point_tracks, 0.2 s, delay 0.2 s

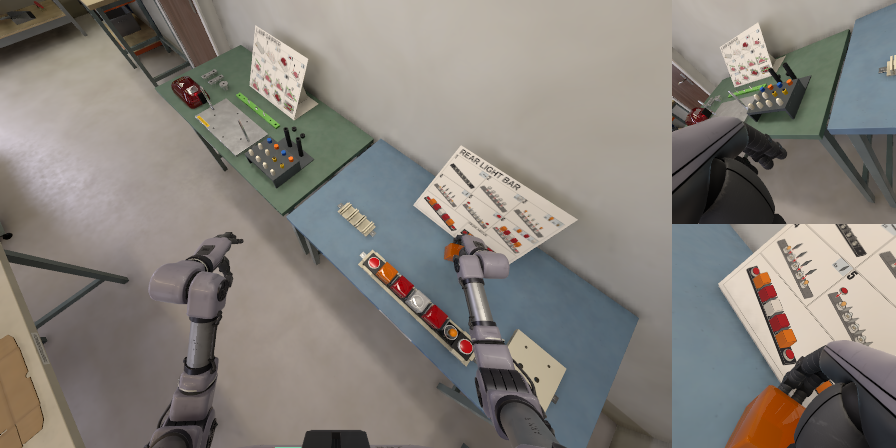R 474 107 879, 0 41 91, 29 -87 39, 63, tips 15 8 124, 24 86 125, 5 86 125, -11 40 66, -27 37 60. L -309 105 677, 0 41 91, 0 91 -41, 96, tips 15 12 123, 26 -105 124, 5 -106 125, -16 -106 122, -40 -102 103. Base. Head 0 66. Camera 892, 0 -41 -91
0: (473.0, 239.9, 0.769)
1: (454.9, 260.2, 0.863)
2: (456.7, 240.6, 0.895)
3: (0.015, 0.008, 0.124)
4: (0.024, 0.086, 0.125)
5: (0.005, 0.086, 0.125)
6: (-0.011, 0.040, 0.066)
7: (-0.027, 0.037, 0.060)
10: (212.9, 245.2, 0.567)
11: (228.9, 277.2, 0.653)
12: (236.1, 239.7, 0.701)
13: (0.015, 0.012, 0.123)
14: (0.026, -0.105, 0.124)
15: (0.005, -0.106, 0.125)
16: (-0.016, -0.106, 0.122)
17: (-0.040, -0.102, 0.103)
base: (0.000, 0.000, 0.000)
head: (0.001, 1.149)

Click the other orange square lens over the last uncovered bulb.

0: (472.4, 240.1, 0.772)
1: (454.5, 259.4, 0.867)
2: (456.2, 241.7, 0.896)
3: (0.015, 0.013, 0.124)
4: (0.024, 0.081, 0.125)
5: (0.005, 0.082, 0.125)
6: (-0.011, 0.040, 0.067)
